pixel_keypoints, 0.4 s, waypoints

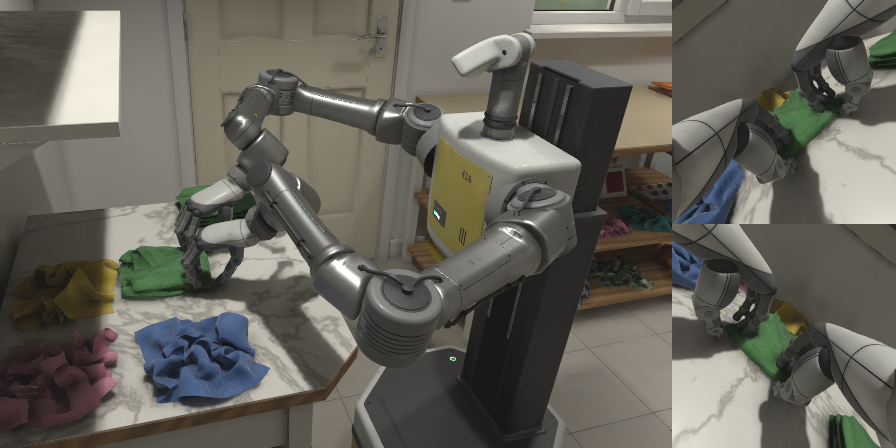R -273 49 1198, -25 90 35, -80 1 -60, 22, tips 16 34 134, 25 71 135, 6 72 135, -11 70 132. L -238 100 1109, -29 84 45, 95 23 19, 23, tips 16 -32 133, 25 -70 135, 7 -72 135, -11 -71 132. Base. Camera 1457, 5 -87 -49

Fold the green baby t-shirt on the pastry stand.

R378456503369536495360536506t501517495i499488497m500494498r500495500 L388500502379581500365576502t501485496i499508498m500504499r500503500 B500500500
